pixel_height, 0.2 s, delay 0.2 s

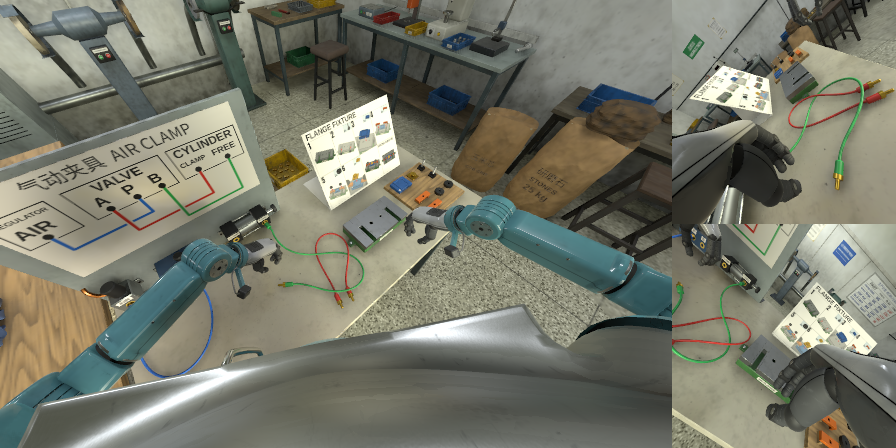R 231 553 336, 0 100 0, -58 0 81, 20, tips 15 29 124, 24 64 126, 6 64 125. L -193 608 271, -4 100 0, -57 -2 -82, 20, tips 15 -29 124, 24 -65 125, 6 -64 125. Base. Camera 716, 0 83 56, 100 0 0

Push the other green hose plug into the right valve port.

R415235162t500500500i500501500m500500500 L288271089498460498501t500500500i500500500m500499500
